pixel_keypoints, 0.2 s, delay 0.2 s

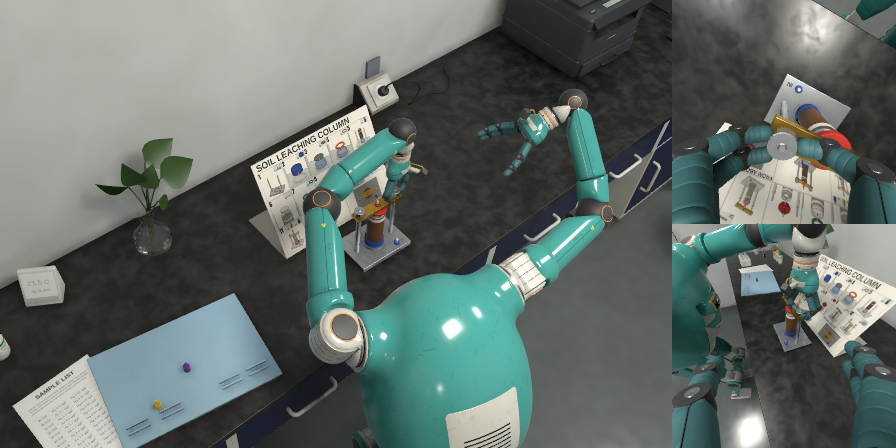R 429 -191 1918, -81 53 24, -32 -75 58, 126, tips 0 -75 146, 12 74 147, -12 74 147. L 164 -86 2005, -2 64 77, -47 67 -57, 21, tips 0 20 129, 12 -19 131, -12 -17 131. Base. Camera 2467, 2 -65 -76

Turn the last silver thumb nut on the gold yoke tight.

R696355500 L562409500557464498558445502t500505500i500496500m500496500 B500500500
